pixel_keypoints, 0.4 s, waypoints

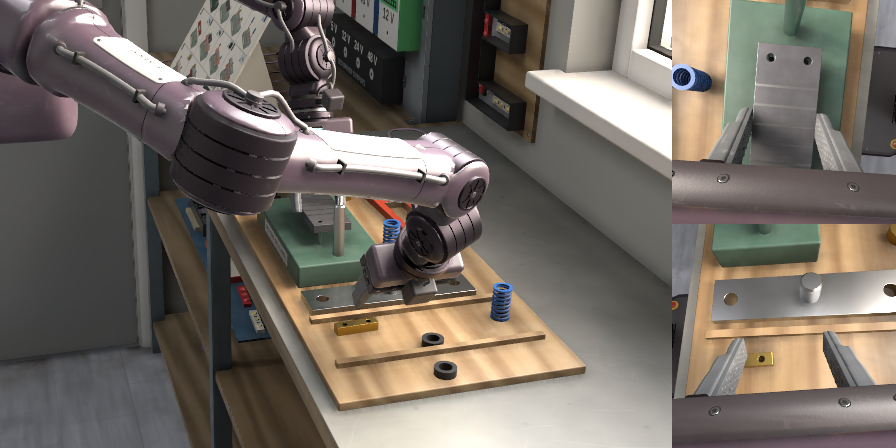R 68 87 1360, -25 41 88, 94 -11 32, 70. L -25 -32 1561, 8 99 6, -95 9 -29, 56. Base. Camera 698, 3 -91 -41

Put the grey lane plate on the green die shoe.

R549559488489622489556608489 L475349500461474501503467499 B500500500
